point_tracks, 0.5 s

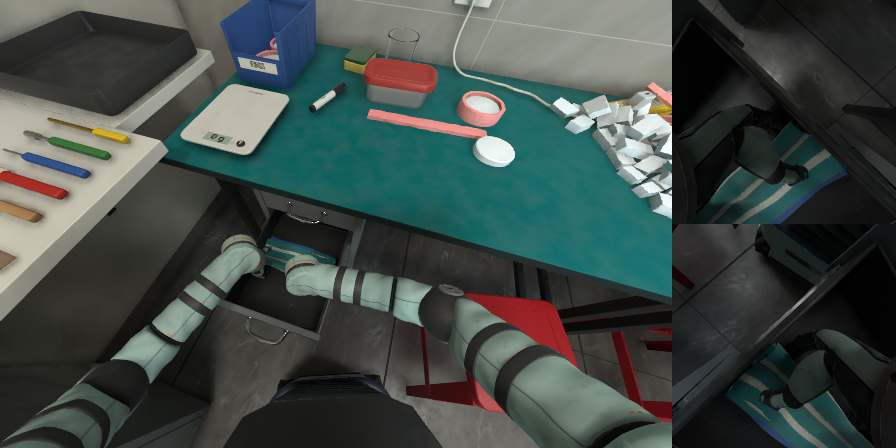R -45 155 690, 20 -29 94, -21 92 33, 54, tips 13 10 104, 18 75 105, 4 78 105. L -217 106 714, 20 -29 94, 21 -92 -33, 55, tips 13 -10 105, 18 -77 105, 3 -78 105. Base. Head -3 34. Camera 1096, 2 -50 -87
0: (308.2, 296.5, 0.578)
1: (322.7, 263.0, 0.678)
2: (318.2, 283.3, 0.702)
3: (0.013, 0.010, 0.104)
4: (0.018, 0.075, 0.105)
5: (0.004, 0.078, 0.105)
10: (245.3, 275.1, 0.602)
11: (268.3, 245.7, 0.702)
12: (265.6, 266.2, 0.727)
13: (0.013, -0.010, 0.105)
14: (0.018, -0.077, 0.105)
15: (0.003, -0.078, 0.105)
base: (0.000, 0.000, 0.000)
head: (-0.050, 0.601)

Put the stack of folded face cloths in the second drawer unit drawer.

0: (305.2, 305.2, 0.568)
1: (320.5, 270.2, 0.669)
2: (316.0, 290.6, 0.693)
4: (0.017, 0.070, 0.105)
5: (0.003, 0.082, 0.106)
10: (241.5, 283.3, 0.592)
11: (265.3, 252.7, 0.694)
12: (262.6, 273.2, 0.717)
14: (0.018, -0.070, 0.106)
15: (0.003, -0.083, 0.106)
head: (-0.052, 0.598)
